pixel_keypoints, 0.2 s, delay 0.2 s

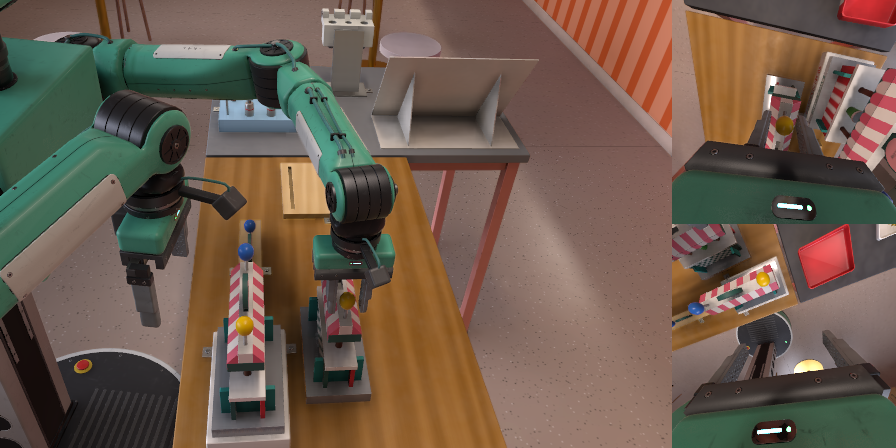R -207 68 734, -7 77 64, -8 63 -77, 110. L 17 120 914, -7 77 64, -99 2 -13, 37. Base. Camera 890, 7 -77 -63

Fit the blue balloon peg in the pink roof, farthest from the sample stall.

R318466500345530500314642500 L512481482 B500500500
